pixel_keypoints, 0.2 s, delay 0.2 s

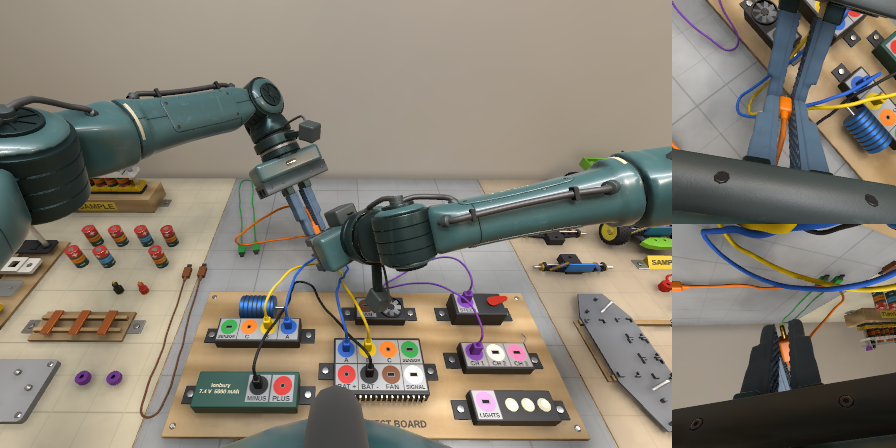R -24 24 538, -47 6 88, -79 42 -45, 10. L -37 3 541, 40 90 15, -79 42 -45, 11. Base. Head 0 43. Camera 1296, 0 -73 -68

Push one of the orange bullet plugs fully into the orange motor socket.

R523518500495513505474530494 L446400500471505504481498495
